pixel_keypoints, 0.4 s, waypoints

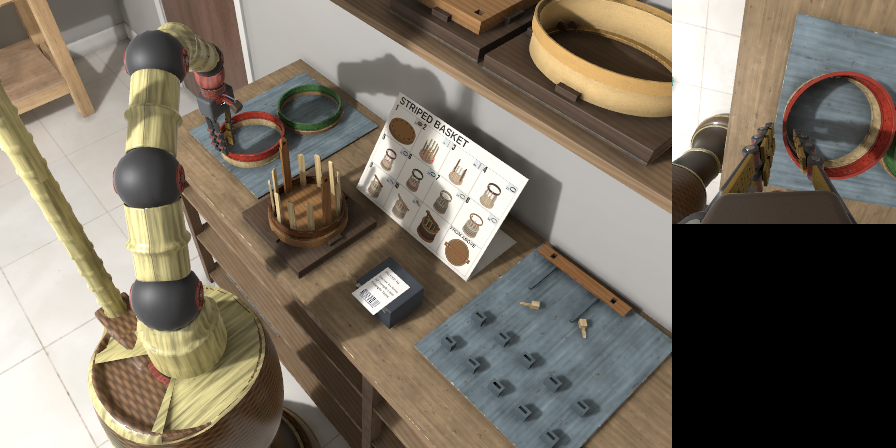R -314 -234 1678, 3 64 77, 58 -64 50, 30. Base. Camera 1223, -3 -64 -77

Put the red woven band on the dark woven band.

R385341514387396513398381513 B500500500
